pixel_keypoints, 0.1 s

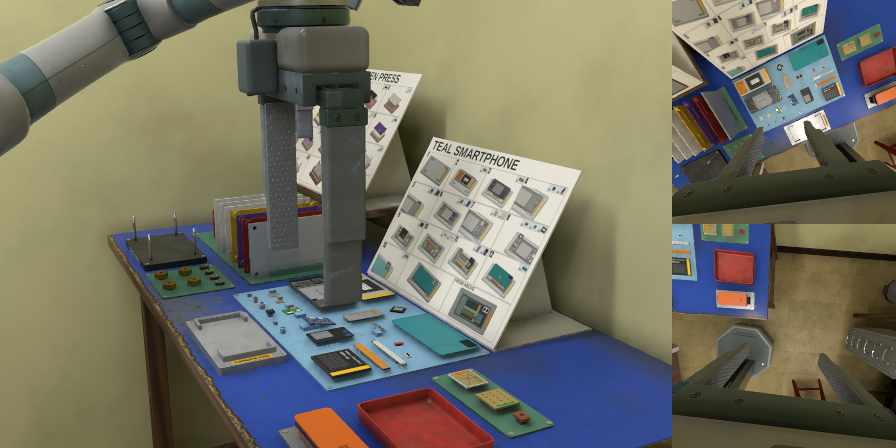R -20 24 573, 2 97 25, 35 23 -91, 128. L -54 -155 1236, 1 97 24, 14 24 -96, 73. Base. Camera 1285, -2 -97 -25

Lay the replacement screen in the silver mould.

R469305500445511500508592500 L492239548489353549495343546 B500500500
